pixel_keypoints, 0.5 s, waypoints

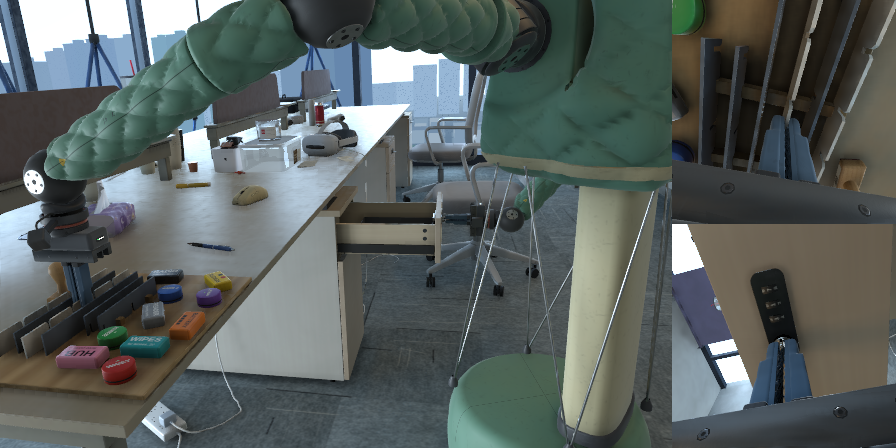R 397 -17 1805, -98 -1 22, 5 95 29, 4. L -425 124 859, 5 95 29, -98 -1 21, 2. Base. Camera 1140, -5 -95 -29

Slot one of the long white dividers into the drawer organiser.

R646492500611488501611494499 L231487494242590494251589495 B500500500
